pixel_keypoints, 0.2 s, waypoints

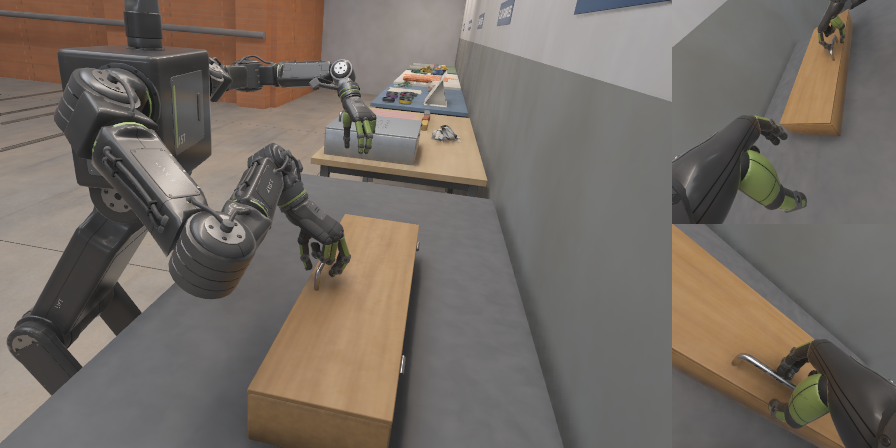R -29 83 911, -7 92 39, 97 15 -18, 35, tips 15 22 124, 23 72 125, 7 72 125, -10 41 64, -22 40 58. L 55 -222 1320, -1 95 32, -47 -29 83, 78, tips 15 0 125, 24 -93 126, 6 -93 125, -10 -40 66, -22 -39 59. Base. Camera 1357, 7 -92 -39

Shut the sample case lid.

R489471497470552497500560496t500495500i500504500m500505500r500500501l500500500 L519319500t500499500i500500500m500500500r500500500l500500500 B500500500
